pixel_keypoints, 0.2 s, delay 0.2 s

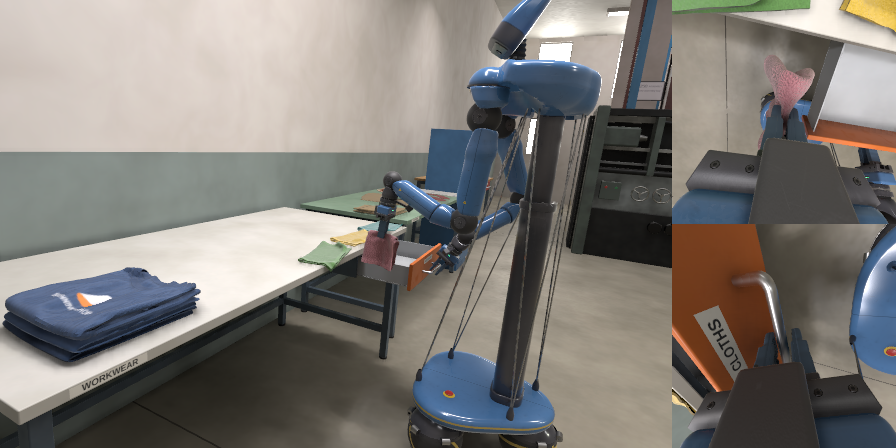R 464 216 1944, -54 73 42, 70 66 -26, 22. L 188 43 1692, -16 96 25, 47 -15 87, 9. Base. Camera 1266, 7 -98 -20

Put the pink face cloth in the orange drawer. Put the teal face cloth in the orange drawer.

R614540500593561501603573499 L550472501546514498544515504 B500500500
